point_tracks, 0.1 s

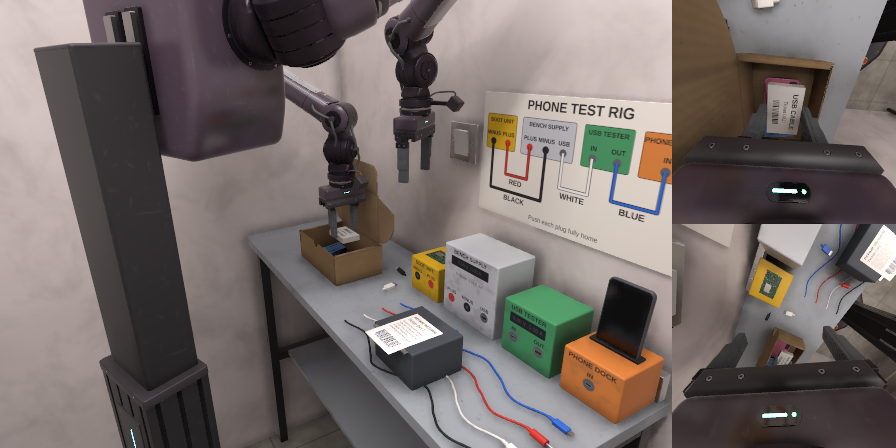R 172 -117 1005, 4 94 35, -52 32 -79, 110. L 21 15 1188, 5 94 34, -89 20 -41, 47. Base. Camera 546, -5 -94 -35
0: (414.8, 113.3, 0.963)
1: (425.0, 163.0, 1.056)
2: (401.7, 176.6, 0.953)
10: (340.9, 183.9, 1.146)
11: (331.4, 231.7, 1.174)
12: (354.3, 226.4, 1.201)
base: (0.000, 0.000, 0.000)

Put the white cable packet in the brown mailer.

0: (414.8, 113.3, 0.963)
1: (425.1, 163.0, 1.056)
2: (401.8, 176.6, 0.953)
10: (341.3, 189.8, 1.152)
11: (333.9, 236.7, 1.181)
12: (352.7, 232.3, 1.204)
